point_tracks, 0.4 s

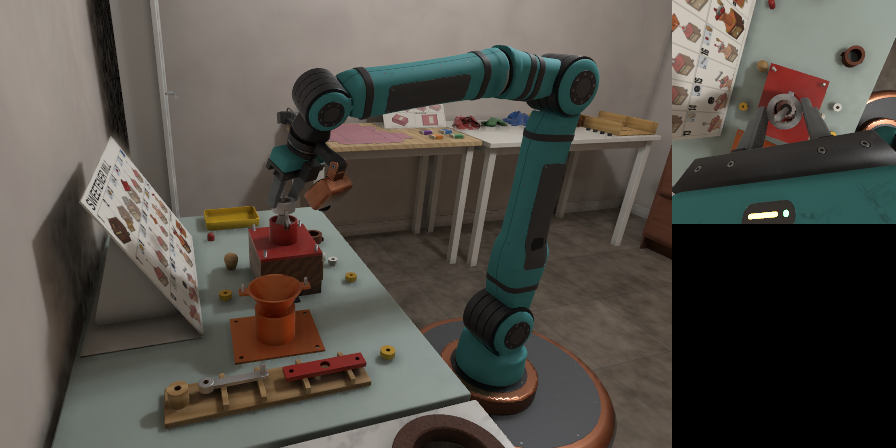R -105 -53 922, -36 71 61, 65 -27 71, 47. Base. Camera 506, 4 -92 -39
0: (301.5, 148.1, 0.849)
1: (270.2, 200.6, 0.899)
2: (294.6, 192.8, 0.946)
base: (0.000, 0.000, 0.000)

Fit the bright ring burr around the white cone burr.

0: (301.7, 156.7, 0.855)
1: (272.3, 207.4, 0.909)
2: (293.1, 200.5, 0.949)
